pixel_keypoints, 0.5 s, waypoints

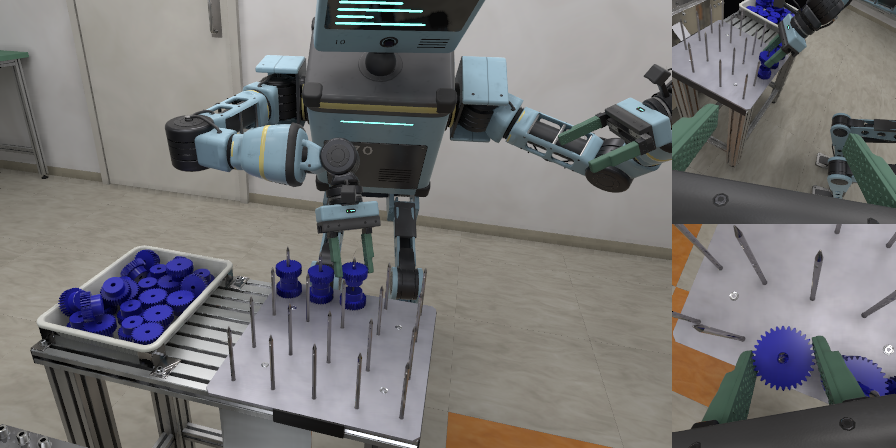R 33 84 899, 12 99 -4, -95 10 -28, 49. L 427 -129 842, -88 42 22, -3 -52 86, 110. Base. Camera 555, 3 -90 -44

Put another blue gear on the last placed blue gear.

R509484510537574512495583507 L812341500
